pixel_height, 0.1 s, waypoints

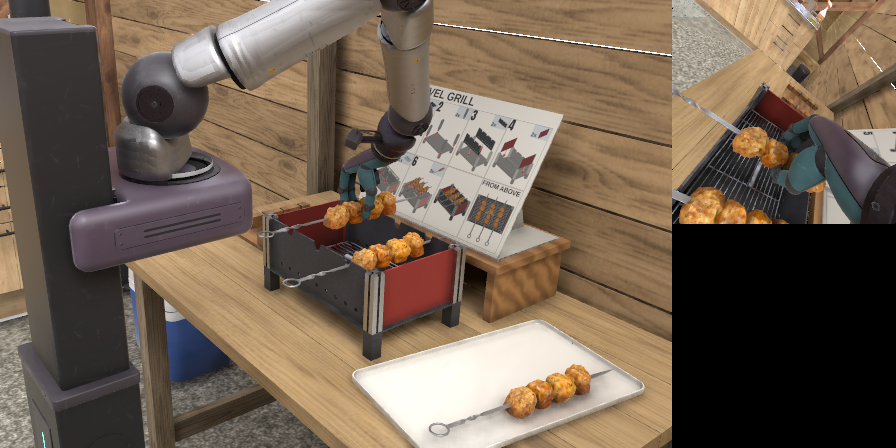R 52 475 1278, 0 100 -1, -60 1 80, 22, tips 15 25 124, 23 67 125, 6 56 125, -10 43 56, -22 42 51. Base. Camera 686, 1 37 93, 100 -2 0

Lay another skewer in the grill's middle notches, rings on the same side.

R354218188500500500486t501511498i500494499m500496498r500500500l501499500 B500500500
